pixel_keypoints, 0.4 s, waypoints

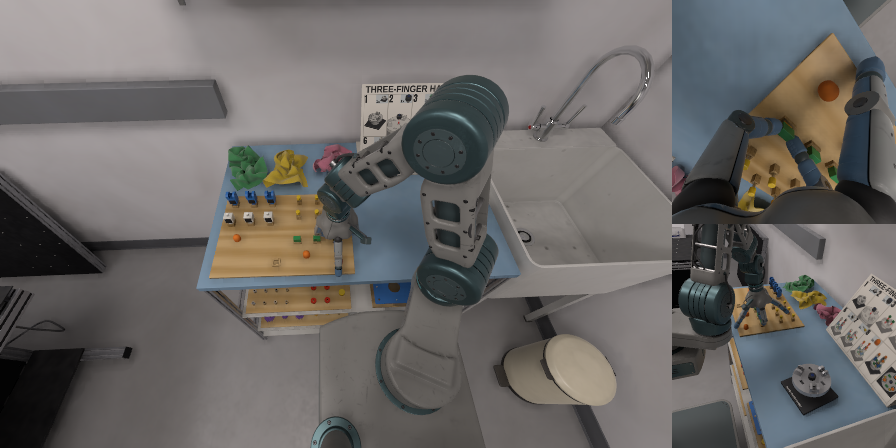R 2 35 807, -2 40 92, -100 4 -3, 15, tips 0 -17 156, 116 0 145, 0 17 156, -115 0 145. Base. Head -2 57. Camera 730, 0 -55 -83

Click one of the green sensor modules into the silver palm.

R504482472506508476499509476t500522486i489500507m500466476r511500508 B500500500 E499499
